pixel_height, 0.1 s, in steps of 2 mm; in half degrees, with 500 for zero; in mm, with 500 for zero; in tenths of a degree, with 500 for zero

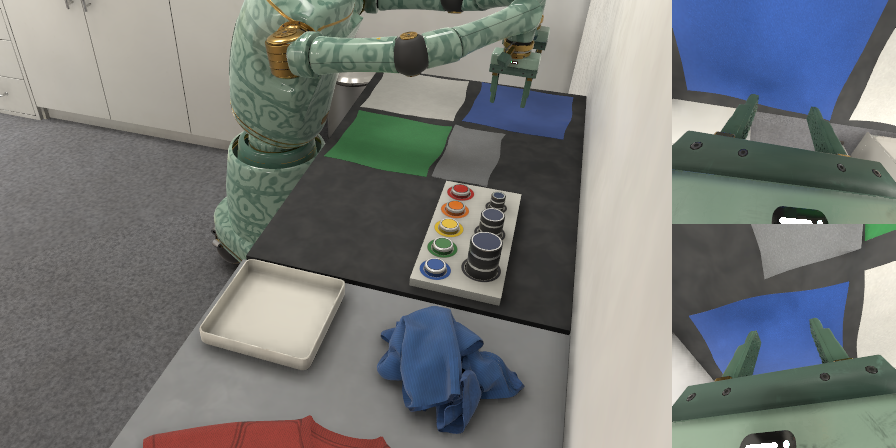R 428 708 1429, -1 100 -1, -93 -1 36, 64. L 494 705 1597, -1 100 1, -93 -1 37, 64. Base. Camera 1553, 0 61 79, 100 0 0

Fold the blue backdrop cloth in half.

R514107413500501499500 L525078414500501499500 B500500500
